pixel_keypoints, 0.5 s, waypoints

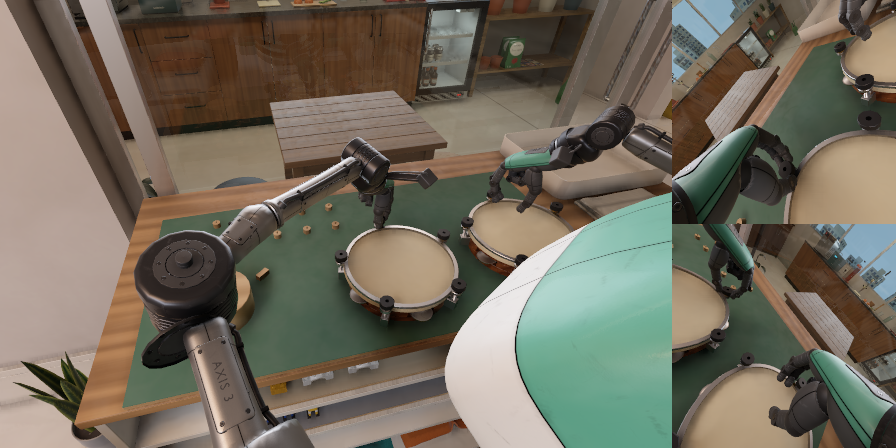R 366 -48 752, 2 77 63, -62 -49 62, 36, tips 15 21 124, 24 73 126, 7 72 125, -10 40 66, -22 39 60. L 95 -11 776, 1 77 63, -30 60 -74, 16, tips 16 -31 124, 24 -62 125, 7 -63 125, -10 -40 61, -21 -40 55. Base. Camera 569, -1 -77 -64

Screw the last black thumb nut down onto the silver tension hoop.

R690387500t500500501i500500500m500500500r500500499l500500500 L547419500538492514547489488t500483494i499508497m499510496r500500497l500500498 B500500500
